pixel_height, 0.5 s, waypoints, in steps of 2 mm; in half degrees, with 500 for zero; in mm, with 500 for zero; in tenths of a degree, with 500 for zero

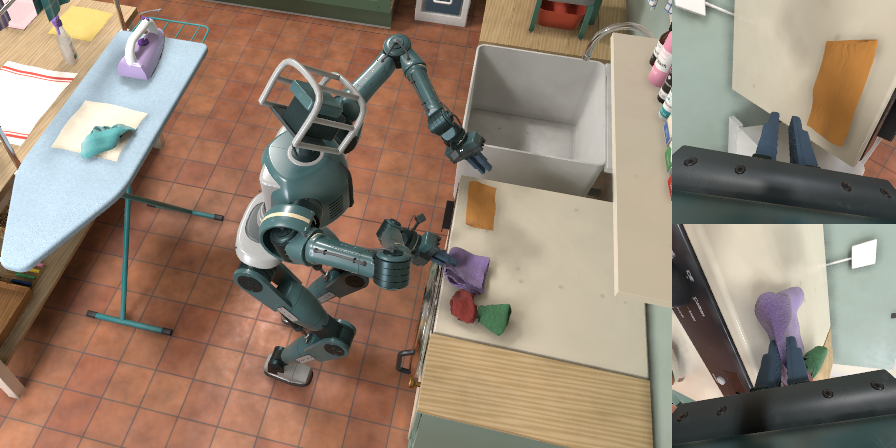R 340 1567 1079, 87 45 -20, 43 -90 -10, 8. L 458 1466 1358, 71 66 -25, -63 75 21, 14. Base. Camera 2458, 0 79 61, 100 0 0

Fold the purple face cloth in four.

R440264435495500477497 L484167496 B500500500
